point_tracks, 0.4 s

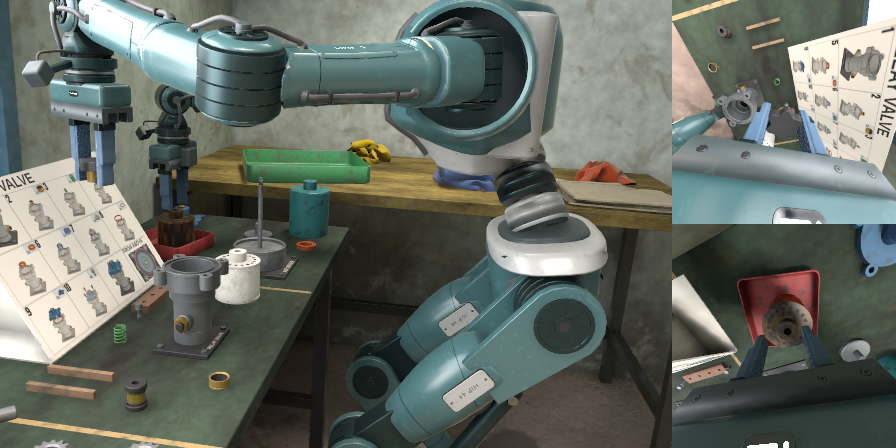R -334 -48 1324, -5 96 26, 29 -24 93, 48. L -324 -68 859, -5 96 26, -82 -19 55, 37. Base. Camera 1057, 5 -96 -26
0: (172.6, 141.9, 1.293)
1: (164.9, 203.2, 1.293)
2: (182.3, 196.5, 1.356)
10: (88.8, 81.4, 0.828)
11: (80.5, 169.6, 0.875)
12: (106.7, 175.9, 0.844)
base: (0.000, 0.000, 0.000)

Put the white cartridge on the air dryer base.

0: (184.1, 122.4, 1.228)
1: (175.2, 187.2, 1.226)
2: (194.5, 180.3, 1.294)
10: (89.0, 81.2, 0.828)
11: (81.7, 169.6, 0.874)
12: (105.6, 175.4, 0.845)
